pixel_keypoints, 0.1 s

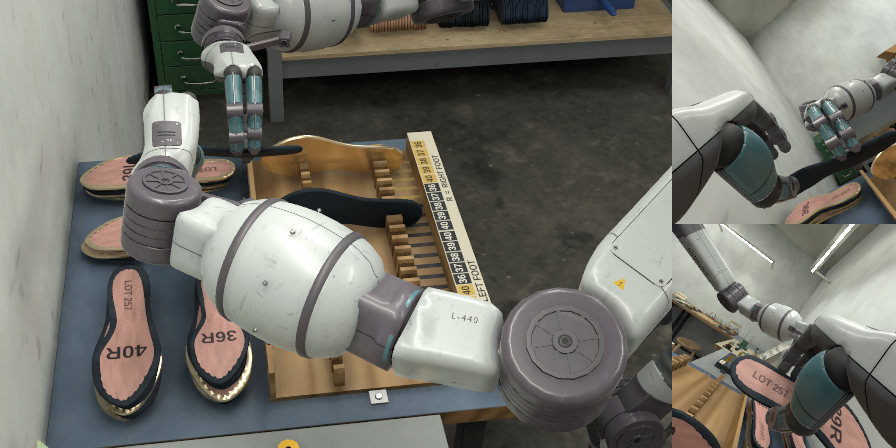R -127 -113 1375, 8 99 -8, 12 -9 -99, 51, tips 22 20 153, 30 92 155, 6 92 155. L -205 -106 1274, -12 9 99, 9 99 -8, 36, tips 21 -30 153, 30 -86 155, 6 -86 155. Base. Camera 993, 1 -75 -66

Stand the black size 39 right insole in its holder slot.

R406258501412386494412374504t501522497i500486498m500492498 L340351503346410503342343503t500500500i500500500m500500500 B500500500
